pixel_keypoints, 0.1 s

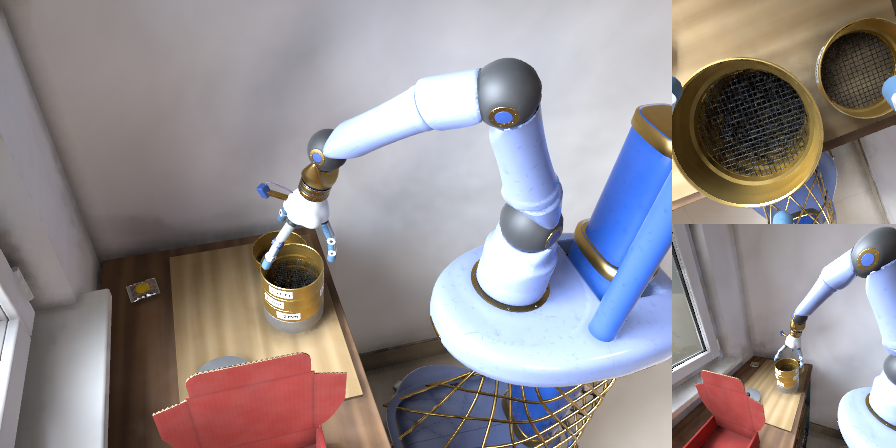R -86 42 1155, -29 69 67, 59 -42 69, 142, tips 0 -82 147, 70 40 147, -71 40 147. Base. Camera 1005, 2 -73 -68

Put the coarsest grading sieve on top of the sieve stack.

R476451531431532530481487528t500500500i501501499m500500500 B500500500
